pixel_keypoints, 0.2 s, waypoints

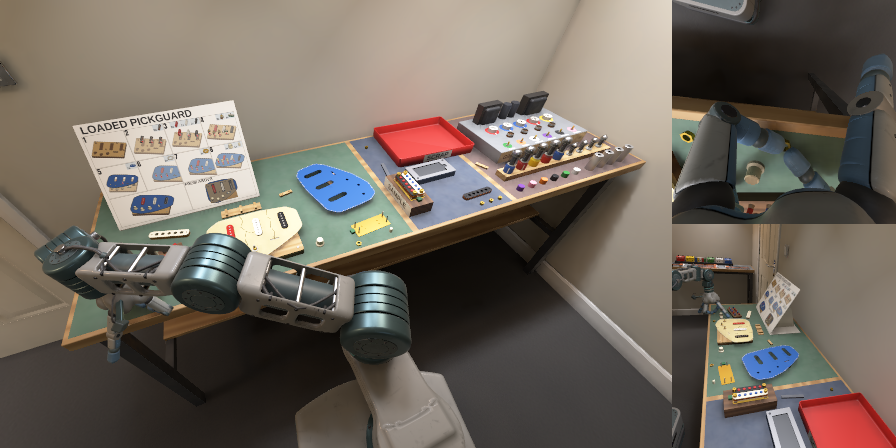R -446 206 711, 4 60 80, -95 -23 22, 6, tips 0 -12 127, 120 0 142, 0 13 127, -119 0 143. Base. Head -13 47. Camera 647, 0 -69 -73

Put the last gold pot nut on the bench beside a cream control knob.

R288593500321626501315623499t500503498i500500500m500496497r501500499 B500500500
